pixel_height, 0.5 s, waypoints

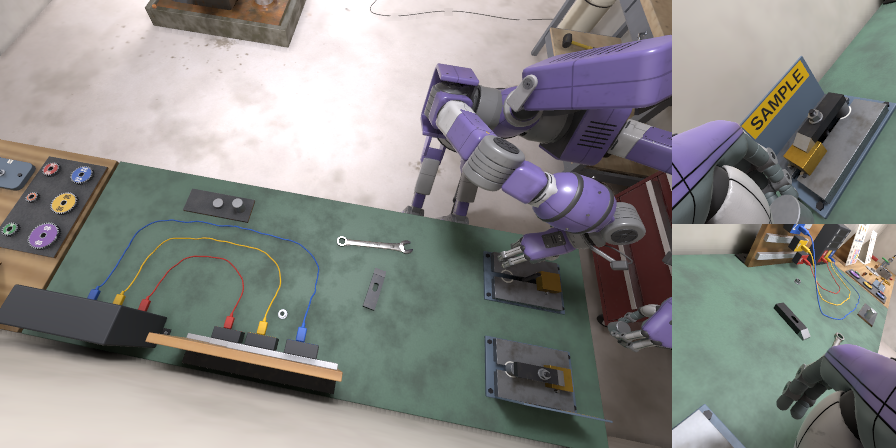R 516 755 234, 1 100 -1, -100 1 -7, 65, tips 15 7 124, 23 87 126, 6 87 126, -10 40 66. L 703 725 63, 0 100 -1, 58 0 81, 23, tips 15 -28 124, 23 -66 125, 6 -66 125, -10 -43 56. Base. Camera 878, 4 91 40, 100 -4 0

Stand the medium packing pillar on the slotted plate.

R485258106501593501499t500500500i500500500m500500500r500501500 L584298160500503500485t502470488i498517494m500515494r500501501 B500500500
